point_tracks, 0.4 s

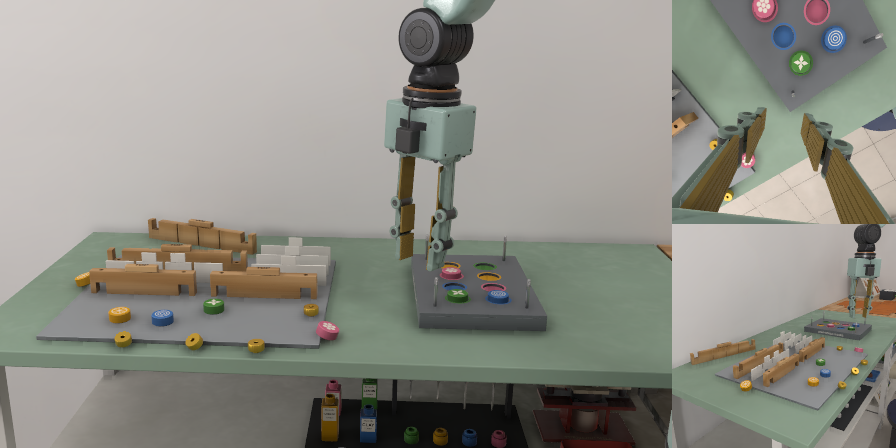R 138 41 1220, -4 95 31, 69 24 -68, 54. Base. Camera 530, 0 -96 -29
0: (424.6, 177.1, 1.184)
1: (402.3, 242.3, 1.245)
2: (437.0, 254.3, 1.195)
base: (0.000, 0.000, 0.000)

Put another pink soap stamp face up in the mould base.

0: (371.4, 186.7, 1.159)
1: (356.9, 250.8, 1.228)
2: (369.3, 267.4, 1.161)
